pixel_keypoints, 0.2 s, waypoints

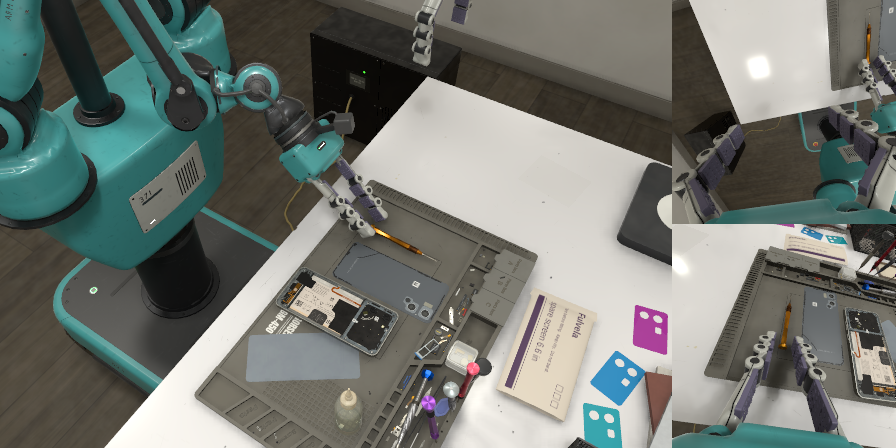R 50 -9 872, 63 73 27, -54 66 -52, 26. L 160 -279 864, 1 62 78, -54 66 -52, 116. Camera 704, -1 -62 -78

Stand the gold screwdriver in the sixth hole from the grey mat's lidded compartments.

R482406506539479506524508506 L615126500
